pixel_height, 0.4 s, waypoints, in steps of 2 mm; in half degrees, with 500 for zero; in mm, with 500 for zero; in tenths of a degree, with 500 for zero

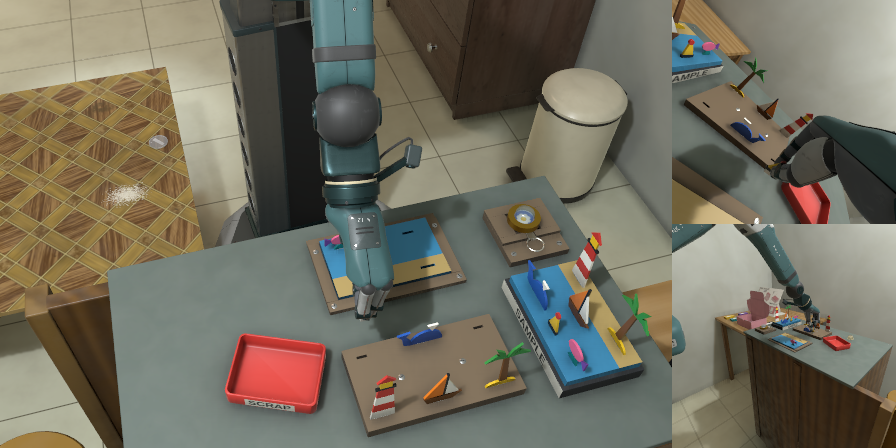R 37 719 472, -6 100 -8, 19 -6 -98, 0, tips 15 41 125, 16 55 126, 6 44 69. Base. Camera 1717, 0 77 64, 100 0 0

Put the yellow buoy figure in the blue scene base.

R367245501501501498500t500506498i501494498m500500500 B500500500
